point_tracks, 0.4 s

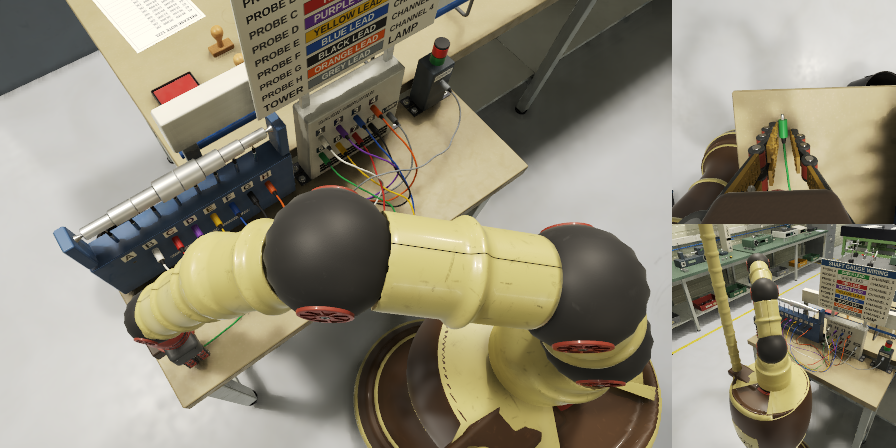R -287 255 936, -6 43 90, -59 -74 31, 19. Camera 986, 2 -40 -92
0: (178.7, 337.1, 0.828)
1: (197.7, 357.7, 0.930)
2: (188.1, 341.7, 0.942)

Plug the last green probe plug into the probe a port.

0: (178.8, 337.0, 0.828)
1: (195.5, 353.7, 0.933)
2: (190.6, 345.4, 0.939)
